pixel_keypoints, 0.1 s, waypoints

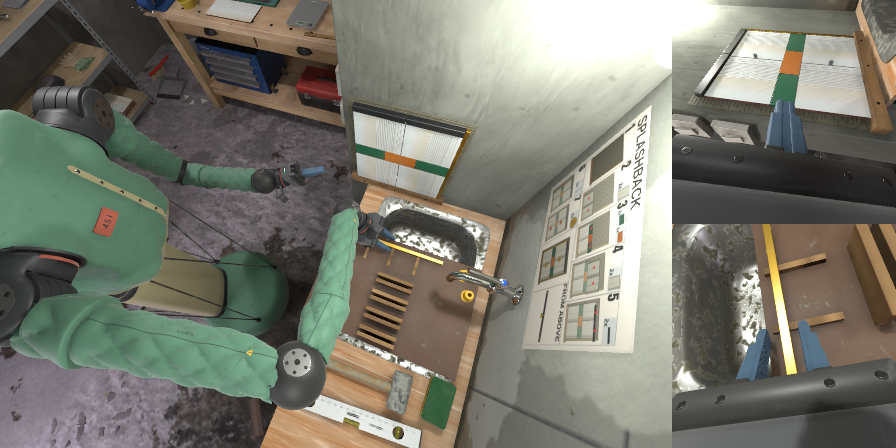R 186 67 1041, 72 48 49, -38 87 -31, 33. L -52 -181 1005, 96 -15 -23, 25 18 95, 0. Base. Camera 1053, -10 -37 -93

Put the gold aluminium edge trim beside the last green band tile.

R529503503554518503549538503 L451428500485420500483417500 B500500501
